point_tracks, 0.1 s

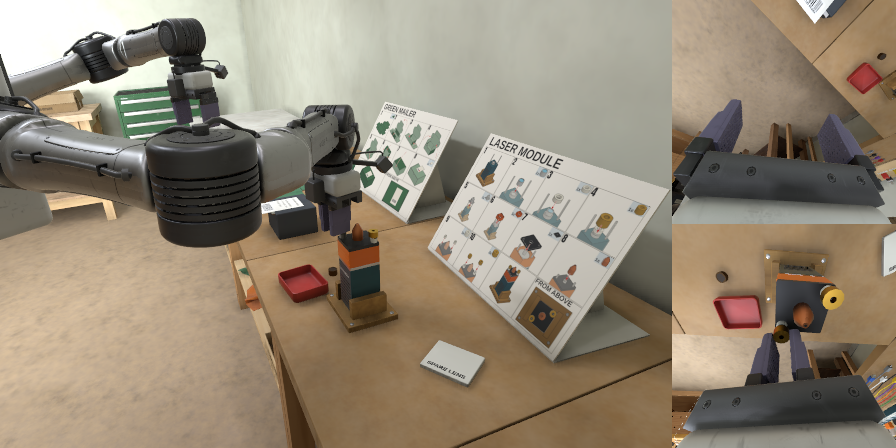R -1 1 777, 6 91 41, 58 30 -76, 17. L -314 -236 988, 6 91 40, 77 21 -60, 94. Base. Camera 495, -6 -91 -40
0: (330.2, 158.3, 0.728)
1: (328.7, 220.6, 0.791)
2: (340.6, 226.9, 0.763)
10: (186.2, 62.8, 0.939)
11: (211.8, 120.8, 0.954)
12: (182.4, 117.2, 1.022)
base: (0.000, 0.000, 0.000)

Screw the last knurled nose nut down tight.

0: (329.0, 157.3, 0.735)
1: (332.6, 218.9, 0.797)
2: (334.4, 225.5, 0.770)
